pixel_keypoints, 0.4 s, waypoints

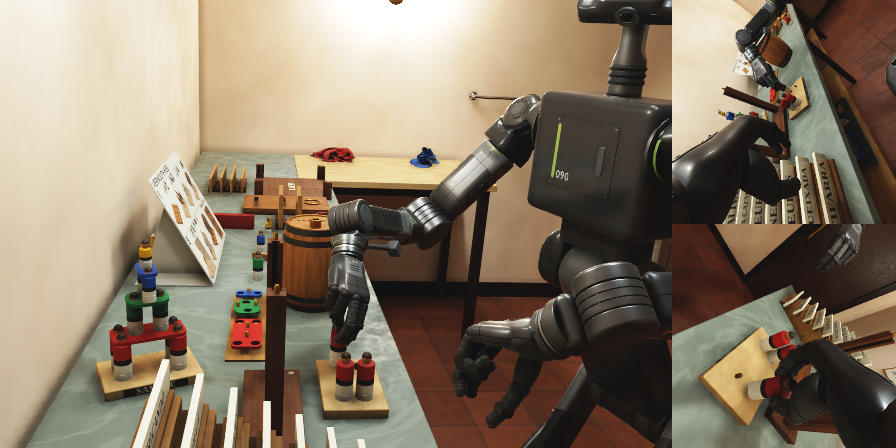R 7 198 1133, -34 94 9, 30 20 -93, 24, tips 16 27 124, 25 65 126, 7 65 125, -10 43 56, -22 42 51. L 181 221 776, -40 89 22, 36 38 -85, 42, tips 15 -18 125, 24 -75 125, 6 -76 126, -10 -40 66, -21 -40 59. Base. Camera 602, 5 -96 -28

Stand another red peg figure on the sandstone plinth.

R525579503500666497504674509t501513497i498493498m500494498r500500500l500500500 L688640501658787498628738503t500501500m500500500r500500500l500500500 B500500500
